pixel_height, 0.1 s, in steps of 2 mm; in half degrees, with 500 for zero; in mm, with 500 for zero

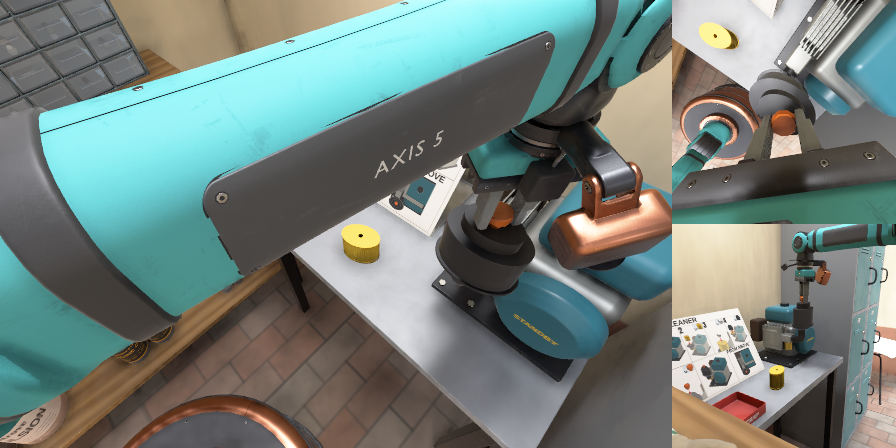R 169 332 246, 0 100 0, 100 0 9, 30. Camera 1363, -7 80 59, 100 8 0

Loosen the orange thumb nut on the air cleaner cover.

R497214516500425500488
